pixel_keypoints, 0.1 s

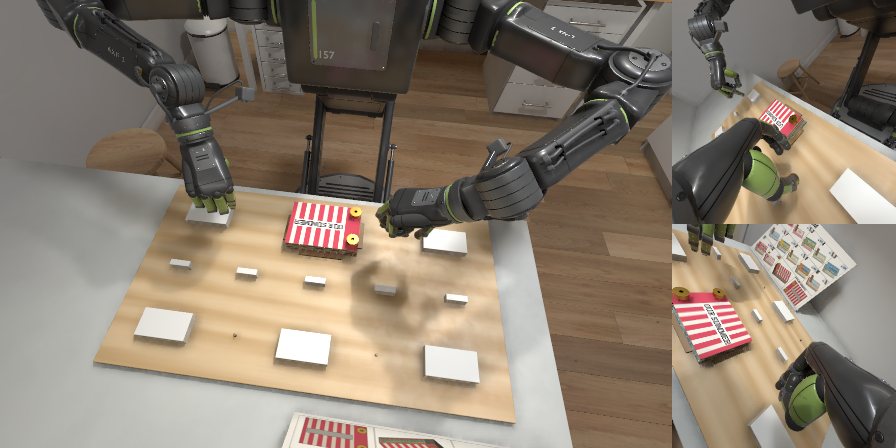R -206 -39 656, -1 54 84, 36 79 -50, 0, tips 21 44 80, 17 48 125, 6 43 74, -10 41 66, -22 39 60. L 130 9 629, -2 54 84, 91 36 -21, 36, tips 16 -21 124, 24 -72 125, 6 -73 125, -10 -40 66, -21 -39 59. Base. Camera 636, 2 -54 -84

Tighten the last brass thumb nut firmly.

R376405498393462499395474499t500500500i500500500m500500500r500500501l500500500 L600443491596507499570500486t500500500i500500500m500500500r500500499l500500500 B500500500
